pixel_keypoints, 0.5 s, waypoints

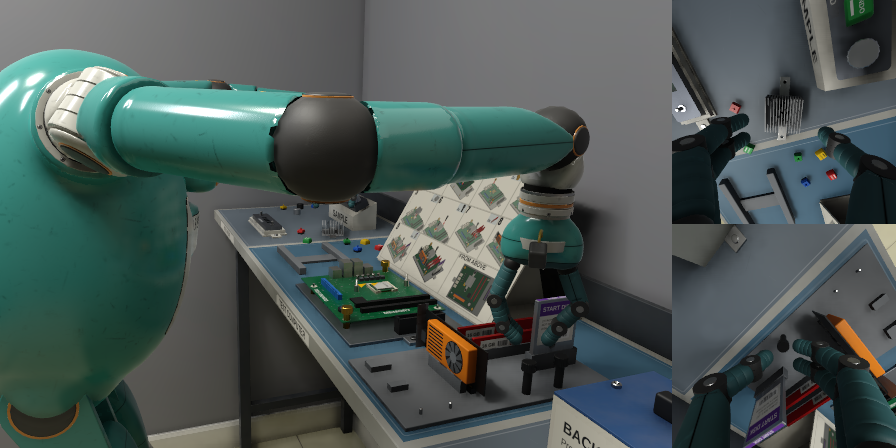R 238 132 692, -3 97 23, -94 -10 33, 21, tips 0 -20 145, 12 17 146, -12 17 146. L -6 -58 1481, -3 97 24, 100 3 2, 75, tips 0 47 145, 12 -46 146, -12 -46 147. Base. Camera 1223, 2 -97 -23

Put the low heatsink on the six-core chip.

R705534503714679501675670503t500498501i500503501m500503501 L498397500514466500480465500t500500500i500501500m500500500
